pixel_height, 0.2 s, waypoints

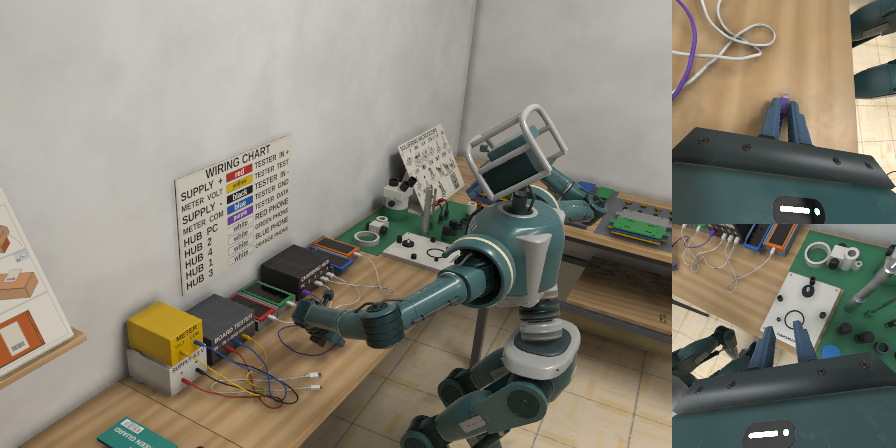R 491 828 2045, -67 74 -5, -7 1 100, 26. L 52 1071 1515, 43 74 52, 77 0 -64, 12. Base. Camera 1087, 2 43 90, 100 -4 0

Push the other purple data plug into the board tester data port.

R470192259 L338340017499500499488 B500500500
